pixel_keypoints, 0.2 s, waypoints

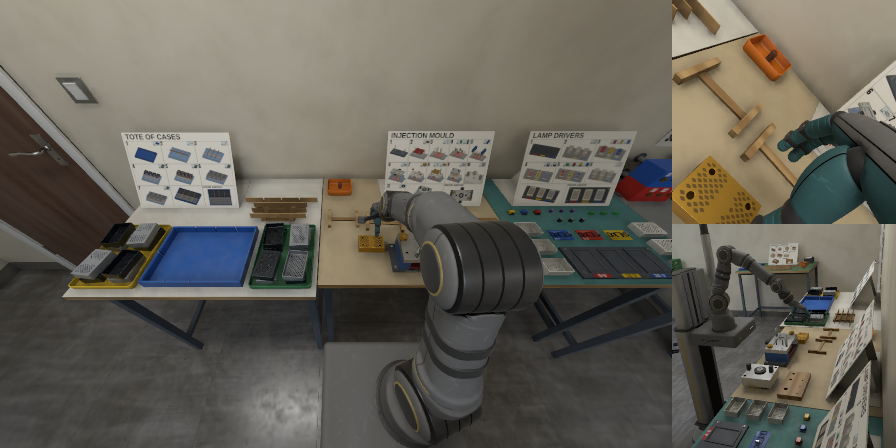R 130 2 741, 0 67 74, 0 -74 67, 69, tips 12 -1 105, 20 80 106, 5 80 105. Base. Head 0 48. Camera 675, 0 -67 -74

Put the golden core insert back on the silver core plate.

R542472538539527531536494537t500498500i500501500m500501500 B500500500 E501501
